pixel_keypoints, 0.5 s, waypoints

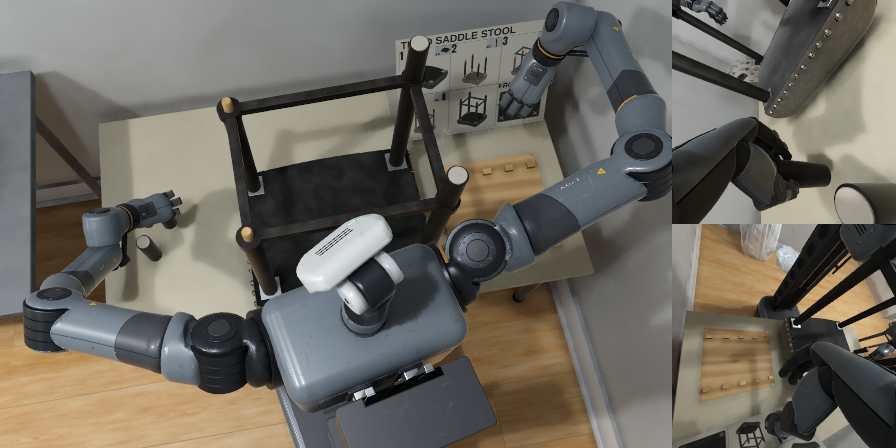R 419 -280 1356, 13 0 99, -53 84 7, 53, tips 17 12 123, 27 81 124, 6 81 124, -16 82 121. L -431 -27 1531, -16 -4 99, -92 37 -13, 28, tips 17 -24 123, 25 -67 124, 6 -71 125, -14 -64 121. Base. Camera 1550, 0 -34 -94

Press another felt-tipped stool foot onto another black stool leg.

R699290500699285500678331500t500500500i500500500m500499500r500500500 L314460433315461439329454437t502479494i499511497m500510497r500499500 B500500500
